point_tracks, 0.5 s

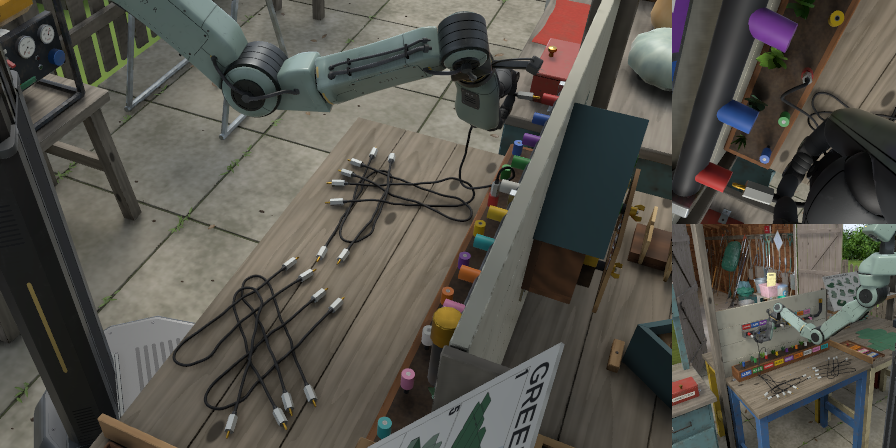R 312 -234 1288, 58 -33 74, -19 83 52, 0, tips 21 47 129, 26 64 132, 9 54 76, -13 52 68. Base. Camera 980, 0 -74 -68
0: (481.1, 106.4, 1.199)
1: (511.6, 86.8, 1.283)
2: (508.1, 97.2, 1.293)
3: (0.021, 0.047, 0.129)
4: (0.026, 0.064, 0.132)
5: (0.009, 0.054, 0.076)
6: (-0.013, 0.052, 0.068)
base: (0.000, 0.000, 0.000)

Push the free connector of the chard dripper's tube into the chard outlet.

0: (485.8, 107.8, 1.197)
1: (516.0, 88.1, 1.281)
2: (512.4, 98.5, 1.292)
3: (0.024, 0.062, 0.121)
4: (0.028, 0.049, 0.122)
6: (-0.013, 0.052, 0.067)
